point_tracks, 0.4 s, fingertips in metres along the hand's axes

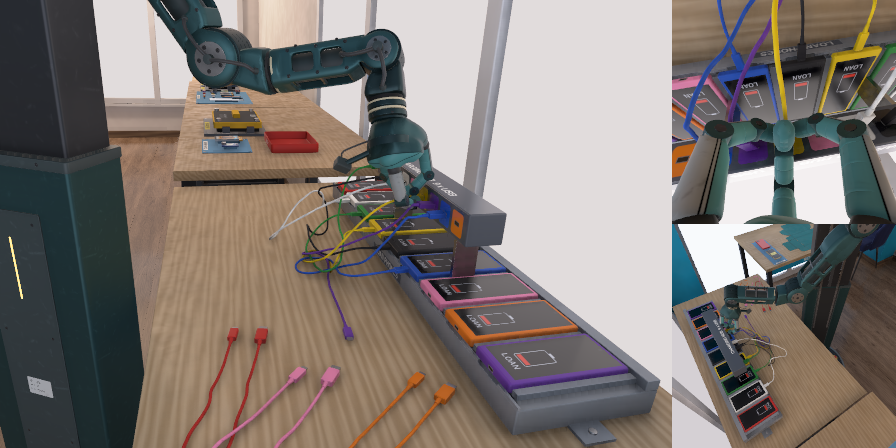R 138 -39 860, 39 76 52, 33 -64 70, 18, tips 0 -10 136, 15 9 140, 20 -12 117. Base. Camera 412, 4 -93 -36
0: (393.4, 139.8, 0.798)
1: (414.6, 206.9, 0.847)
2: (419.4, 193.3, 0.873)
3 thumb: (0.000, -0.010, 0.136)
4 index: (0.015, 0.009, 0.140)
5 middle: (0.020, -0.012, 0.117)
base: (0.000, 0.000, 0.000)

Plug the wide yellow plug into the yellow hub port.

0: (389.9, 139.9, 0.796)
1: (410.3, 208.1, 0.844)
2: (415.9, 192.9, 0.873)
3 thumb: (0.000, 0.013, 0.116)
4 index: (-0.020, -0.011, 0.101)
